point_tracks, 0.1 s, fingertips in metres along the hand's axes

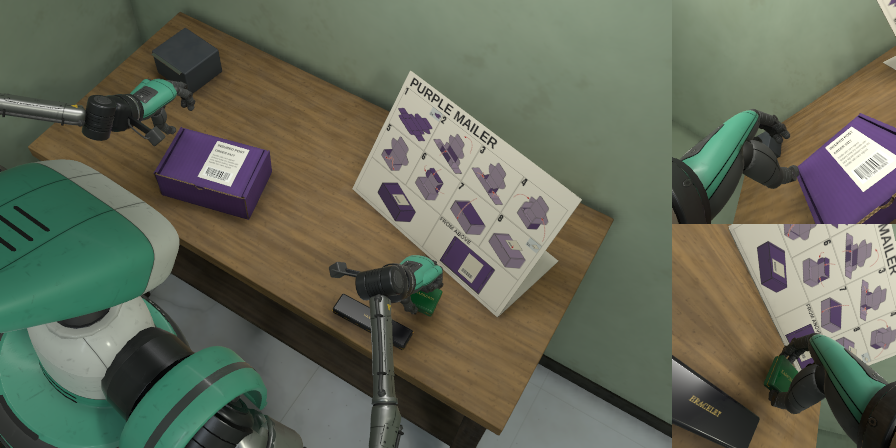R 162 139 1403, 29 63 72, 45 -76 48, 50, tips 15 16 124, 24 81 125, 7 81 125, -10 41 57, -22 42 51. L -320 -219 1476, 19 27 95, -48 87 -15, 44, tips 15 -17 125, 24 -76 125, 7 -76 126, -10 -40 66, -21 -39 59. Base. Camera 2103, 0 -54 -84
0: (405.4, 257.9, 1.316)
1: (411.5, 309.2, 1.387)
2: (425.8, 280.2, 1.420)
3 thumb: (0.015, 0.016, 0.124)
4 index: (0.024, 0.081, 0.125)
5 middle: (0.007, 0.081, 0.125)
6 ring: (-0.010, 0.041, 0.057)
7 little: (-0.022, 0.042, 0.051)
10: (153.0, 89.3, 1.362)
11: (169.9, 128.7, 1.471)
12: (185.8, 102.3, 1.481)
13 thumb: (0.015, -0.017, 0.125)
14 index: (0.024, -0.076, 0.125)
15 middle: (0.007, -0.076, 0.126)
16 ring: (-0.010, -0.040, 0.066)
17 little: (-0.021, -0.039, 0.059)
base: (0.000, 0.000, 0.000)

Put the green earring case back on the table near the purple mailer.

0: (398.9, 245.6, 1.281)
1: (407.0, 295.9, 1.354)
2: (418.8, 272.6, 1.381)
3 thumb: (0.016, 0.032, 0.121)
4 index: (0.023, 0.073, 0.125)
5 middle: (0.006, 0.074, 0.123)
6 ring: (-0.010, 0.043, 0.056)
10: (153.1, 89.4, 1.363)
11: (170.0, 128.7, 1.471)
12: (185.9, 102.4, 1.481)
